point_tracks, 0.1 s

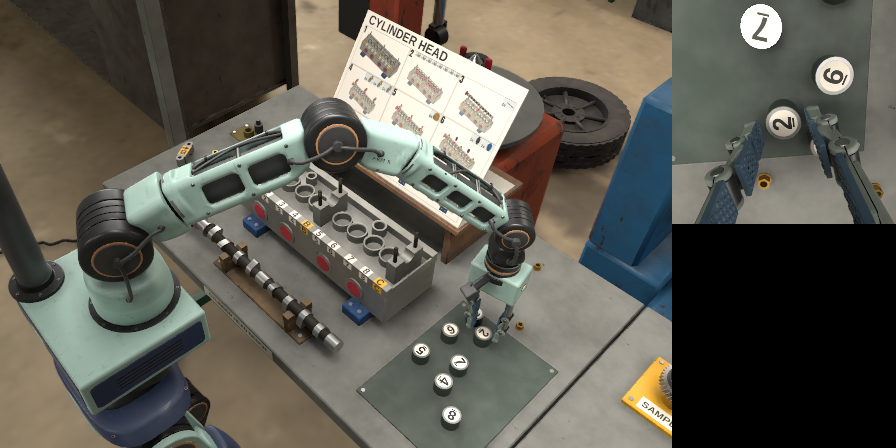R 294 199 1300, 0 70 71, -80 -43 42, 44. Base. Camera 1120, 0 -70 -71
0: (495.2, 285.3, 1.214)
1: (499.1, 332.0, 1.287)
2: (470.0, 316.2, 1.313)
base: (0.000, 0.000, 0.000)

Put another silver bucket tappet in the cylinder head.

0: (494.9, 288.4, 1.221)
1: (498.7, 334.8, 1.293)
2: (469.9, 318.8, 1.320)
